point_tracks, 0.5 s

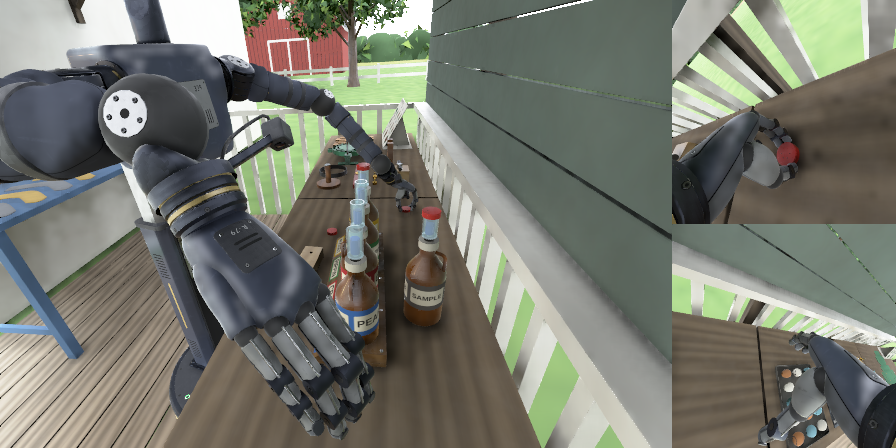R -37 116 283, 6 87 48, 76 27 -59, 96, tips 15 -26 115, 21 120 115, 4 120 116, -13 121 113, -28 116 93. L 284 -66 1266, 6 88 48, -95 20 -24, 30, tips 15 -24 124, 23 -69 125, 6 -70 125, -10 -40 61, -21 -40 55. Base. Camera 583, -6 -87 -48
0: (273.6, 238.9, 0.225)
1: (255.7, 321.8, 0.317)
2: (344.2, 388.5, 0.249)
3: (0.015, -0.026, 0.115)
4: (0.021, 0.120, 0.115)
5: (0.004, 0.120, 0.116)
6: (-0.013, 0.121, 0.113)
7: (-0.028, 0.116, 0.093)
10: (406.2, 178.9, 1.208)
11: (399.3, 208.0, 1.260)
12: (410.4, 205.6, 1.272)
13: (0.015, -0.024, 0.124)
14: (0.023, -0.069, 0.125)
15: (0.006, -0.070, 0.125)
16: (-0.010, -0.040, 0.061)
17: (-0.021, -0.040, 0.055)
base: (0.000, 0.000, 0.000)

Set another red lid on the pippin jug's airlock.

0: (273.7, 239.0, 0.225)
1: (255.8, 321.9, 0.317)
2: (344.3, 388.6, 0.249)
7: (-0.028, 0.117, 0.093)
10: (406.5, 167.4, 1.177)
11: (400.9, 197.1, 1.232)
12: (409.0, 195.5, 1.240)
13: (0.017, -0.049, 0.117)
14: (0.022, -0.055, 0.121)
15: (0.006, -0.058, 0.121)
16: (-0.010, -0.041, 0.058)
17: (-0.021, -0.041, 0.052)
